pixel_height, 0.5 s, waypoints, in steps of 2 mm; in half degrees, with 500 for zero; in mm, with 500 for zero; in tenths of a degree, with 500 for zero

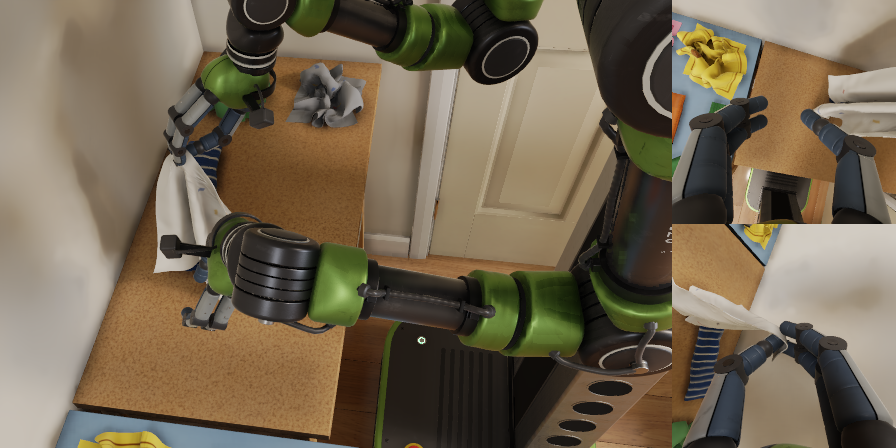R -214 620 549, -68 62 -40, -51 -79 -35, 0, tips 0 -7 145, 12 4 148, -12 1 147. L -189 706 387, -52 85 5, -2 -7 100, 36, tips 0 27 146, 12 -26 146, -12 -26 146. Base. Camera 1697, -2 82 57, 100 3 0

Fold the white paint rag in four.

R182149539t500522487i500479489m500483490 L213294480499542524501t500499499i500500500m500500500 B500500500
